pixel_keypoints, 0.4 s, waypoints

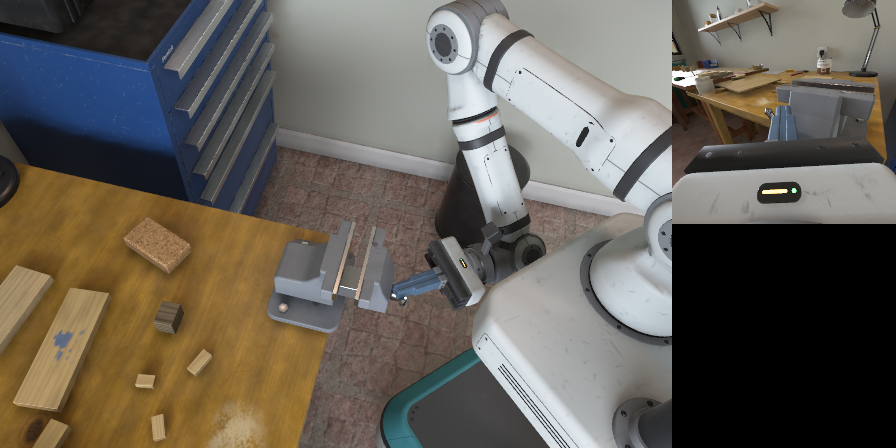R 106 106 818, -93 26 -25, -36 -78 52, 0. Camera 823, 5 -58 -81

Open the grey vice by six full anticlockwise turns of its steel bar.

R616619563559658564554642564
